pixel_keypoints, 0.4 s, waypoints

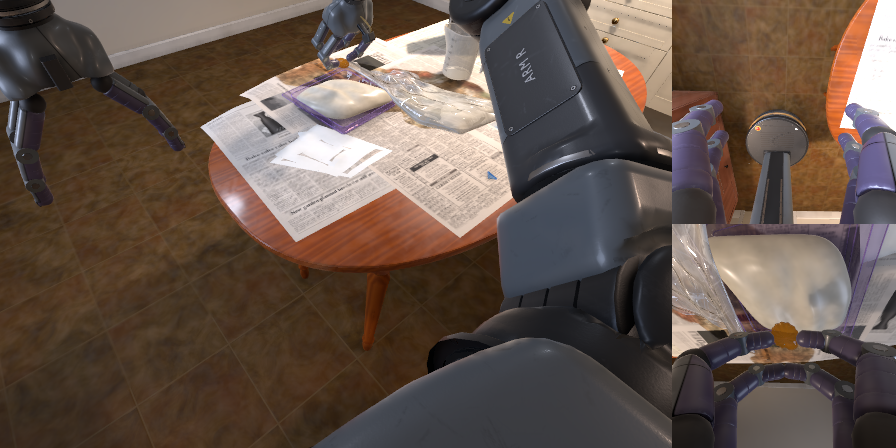R 5 -427 926, -18 31 93, -82 47 -31, 24, tips 22 -20 157, 22 23 157, -22 7 158, -22 -7 157. L -315 -92 499, 0 65 76, 78 -47 41, 151, tips 22 88 176, 22 -88 176, -22 -88 176, -22 88 176. Camera 546, 0 -65 -76

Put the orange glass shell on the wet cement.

R510218535505270528496275533t500505497i500493496m500491495r500509495 L241322569342397553222471561
